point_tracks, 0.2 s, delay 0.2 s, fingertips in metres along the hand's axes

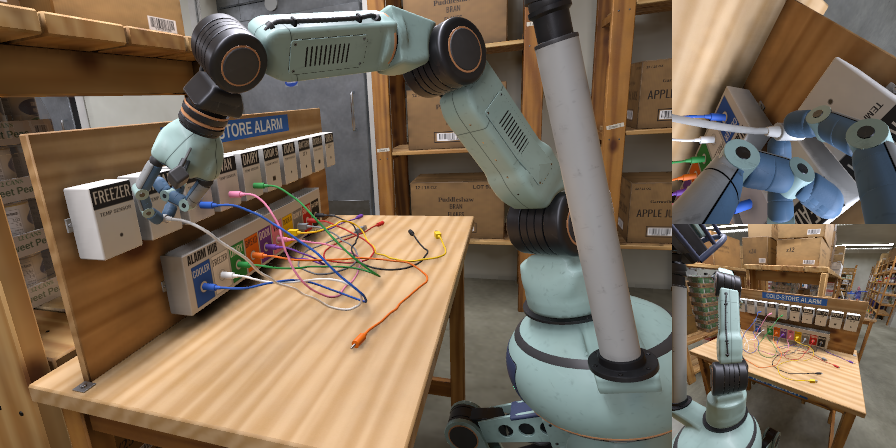R -248 -12 640, -47 78 42, -81 -57 14, 17, tips 0 27 100, 11 3 142, -11 2 143. Base. Camera 371, -8 -96 -26
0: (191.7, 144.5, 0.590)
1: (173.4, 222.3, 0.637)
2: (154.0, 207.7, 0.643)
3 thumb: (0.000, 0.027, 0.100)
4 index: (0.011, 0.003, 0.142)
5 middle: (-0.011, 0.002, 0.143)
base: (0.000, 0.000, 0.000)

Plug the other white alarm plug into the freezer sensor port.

0: (172.2, 160.0, 0.586)
1: (152.5, 234.9, 0.634)
2: (140.6, 226.1, 0.637)
4 index: (-0.004, 0.000, 0.134)
5 middle: (0.004, 0.000, 0.135)
